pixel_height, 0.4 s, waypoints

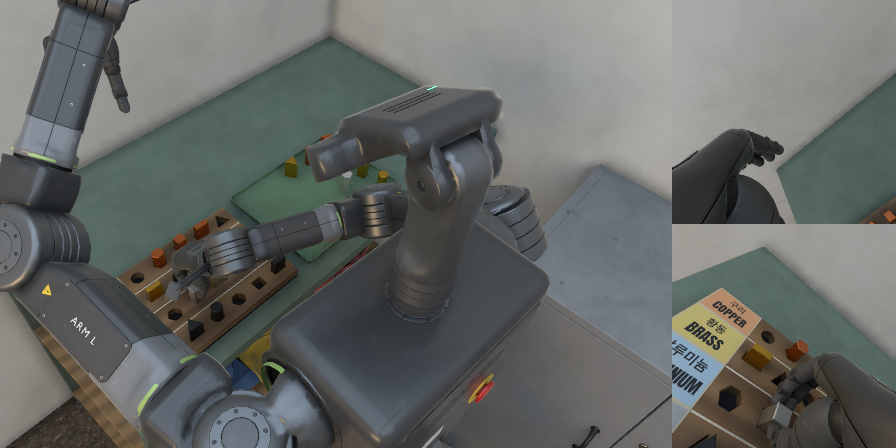R -208 938 635, 0 100 0, -73 0 68, 16, tips 15 32 124, 24 63 125, 6 63 125, -10 43 56, -22 42 51. L -313 538 721, 0 100 0, 69 0 -72, 96, tips 15 12 123, 21 -106 124, 4 -106 125, -13 -107 122, -28 -104 102. Base. Camera 992, 5 75 66, 100 -7 0

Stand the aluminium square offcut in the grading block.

R195287055500500500505t500497500i500503500m500503500r500500500l500500500 L102085454500500500500 B500500500
